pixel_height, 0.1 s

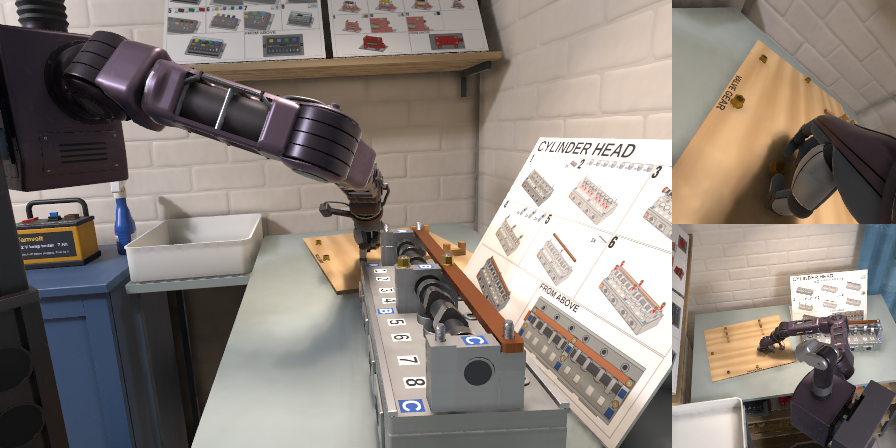R 46 276 910, -1 100 0, 13 0 99, 14, tips 14 21 90, 14 58 92, 5 36 62, -8 34 55, -18 33 50. Base. Camera 294, -1 21 98, 100 5 0

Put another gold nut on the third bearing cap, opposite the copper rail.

R363263009500500500499t500500500i499500500m500500499l500500500
